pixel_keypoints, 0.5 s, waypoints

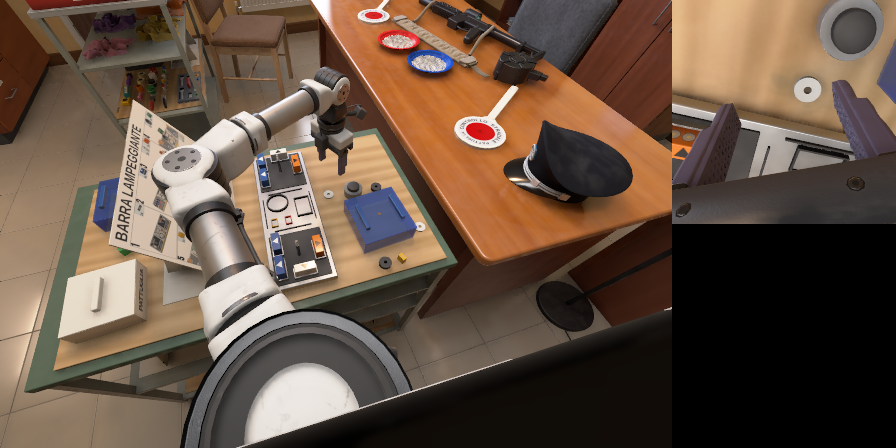R -12 -171 805, -1 56 83, 69 60 -40, 69. Base. Camera 673, 0 -56 -83

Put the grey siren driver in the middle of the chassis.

R520376502503418495531435509 B500500500
